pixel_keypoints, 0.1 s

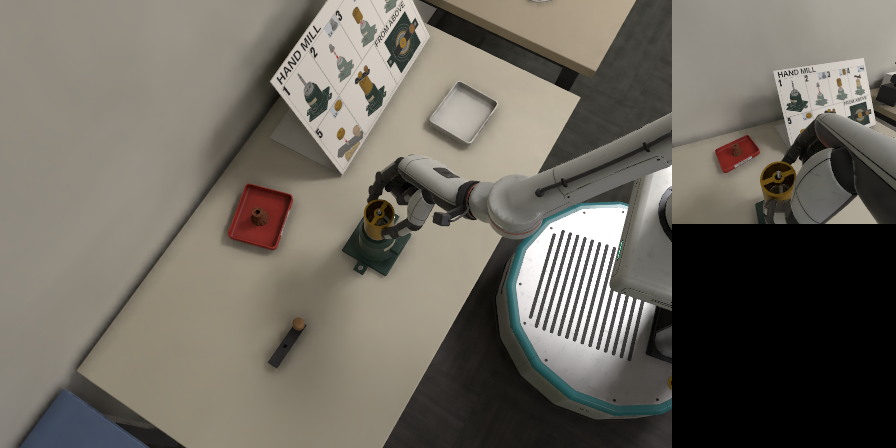R 85 -22 1238, -53 47 71, -34 -88 34, 34, tips 21 26 176, 21 98 179, 9 64 89, -14 60 80, -31 60 72. Camera 2119, -3 -35 -94

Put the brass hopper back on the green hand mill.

R583433501548495503540468499t502523496i504475493m500500500r500500501l501500500
